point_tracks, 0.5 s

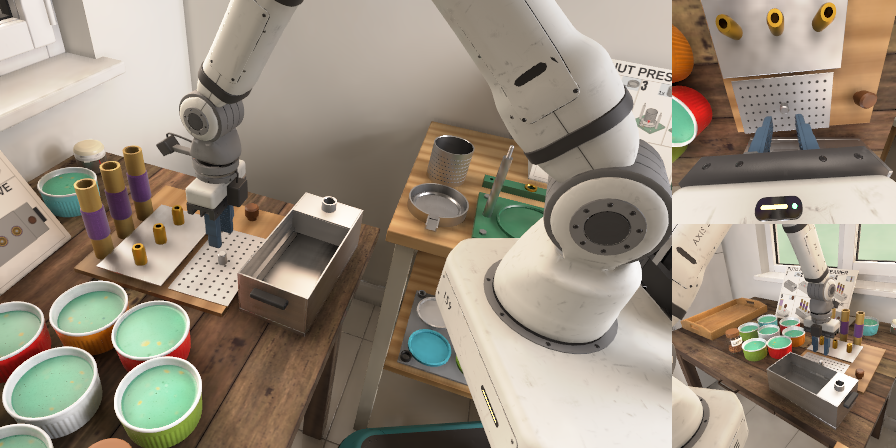R -197 15 788, -10 78 62, 28 -58 77, 32. Base. Camera 561, 9 -78 -62
0: (215.8, 172.5, 0.714)
1: (212.7, 241.1, 0.768)
2: (227.1, 223.2, 0.808)
base: (0.000, 0.000, 0.000)

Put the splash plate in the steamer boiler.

0: (216.7, 194.7, 0.742)
1: (213.7, 259.3, 0.796)
2: (227.6, 241.1, 0.836)
